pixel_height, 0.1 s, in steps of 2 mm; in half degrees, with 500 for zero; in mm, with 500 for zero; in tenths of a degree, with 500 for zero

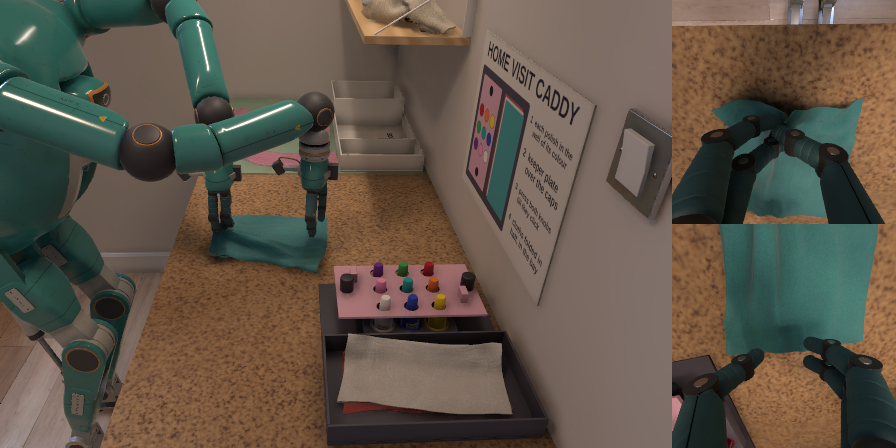R -29 564 938, 0 100 0, 9 0 100, 43, tips 0 -31 145, 12 29 146, -12 29 147. L -218 588 960, 1 100 -2, 0 2 100, 0, tips 0 -4 141, 12 -13 144, -12 6 143. Base. Camera 1411, 1 52 85, 100 -3 0

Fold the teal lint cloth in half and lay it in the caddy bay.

R314222421500500500499t500500500i500500500m500500500 Lt500481486i500514494m500516489 B500500500
